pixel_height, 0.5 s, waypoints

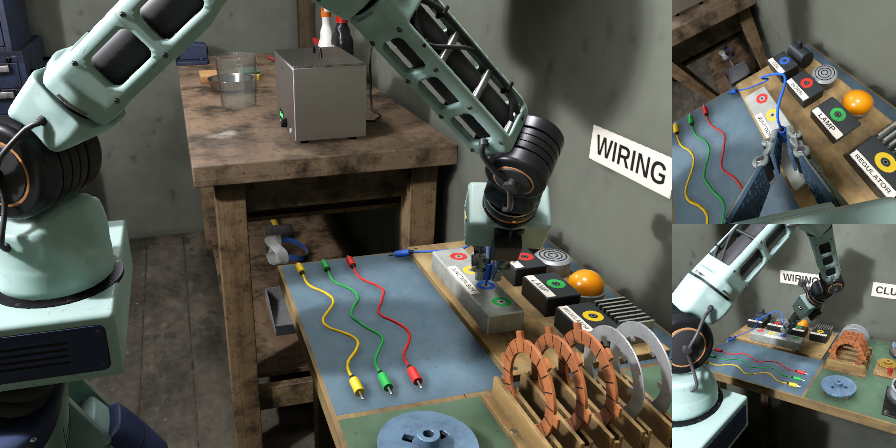R 212 435 853, 6 78 62, 99 1 -11, 10. Base. Camera 516, 0 39 92, 100 1 0

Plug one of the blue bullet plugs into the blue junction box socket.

R486280060500501500490
